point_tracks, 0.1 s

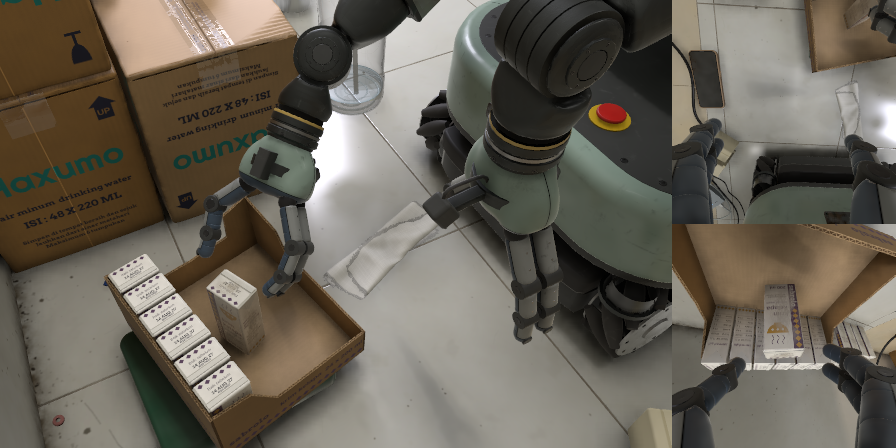R -107 45 681, -38 92 12, 84 40 -36, 83, tips 0 -50 145, 12 49 147, -12 49 147. L 142 37 572, 0 64 77, -45 -68 57, 126, tips 0 75 145, 12 -74 147, -12 -74 147. Camera 722, 0 -64 -77
0: (279.9, 164.4, 0.667)
1: (206.0, 244.1, 0.700)
2: (277.3, 282.4, 0.663)
3: (0.000, -0.050, 0.145)
4: (0.012, 0.049, 0.147)
5: (-0.012, 0.049, 0.147)
10: (512.3, 172.9, 0.480)
11: (441.3, 210.2, 0.613)
12: (533.2, 321.6, 0.530)
13: (0.000, 0.075, 0.145)
14: (0.012, -0.074, 0.147)
15: (-0.012, -0.074, 0.147)

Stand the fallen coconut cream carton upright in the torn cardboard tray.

0: (287.9, 118.7, 0.641)
1: (210.4, 203.5, 0.674)
2: (285.9, 241.4, 0.636)
3: (0.000, -0.051, 0.145)
4: (0.012, 0.050, 0.147)
5: (-0.012, 0.050, 0.147)
10: (512.4, 172.8, 0.480)
11: (441.4, 210.2, 0.613)
12: (533.3, 321.6, 0.530)
